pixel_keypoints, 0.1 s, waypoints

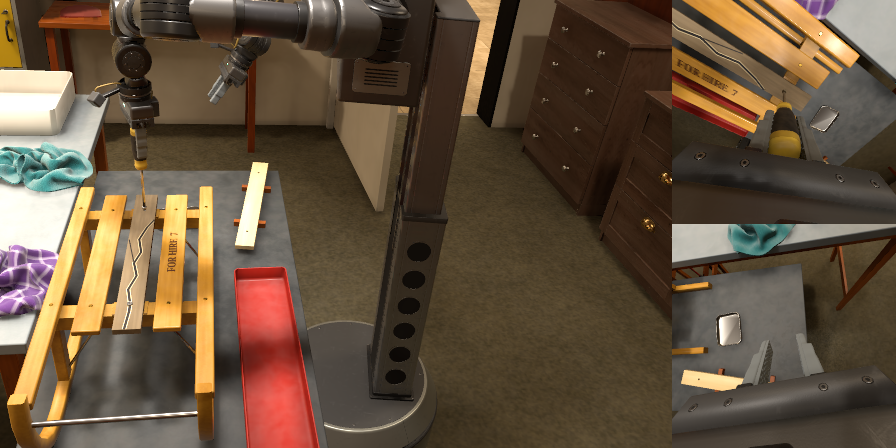R -362 -376 1922, -62 74 27, -30 -54 79, 34. L -431 -165 1426, -8 84 54, -47 -51 72, 29. Base. Camera 1744, 8 -84 -54

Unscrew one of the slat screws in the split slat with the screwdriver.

R401261500 L300312500302386492308390510 B500500500
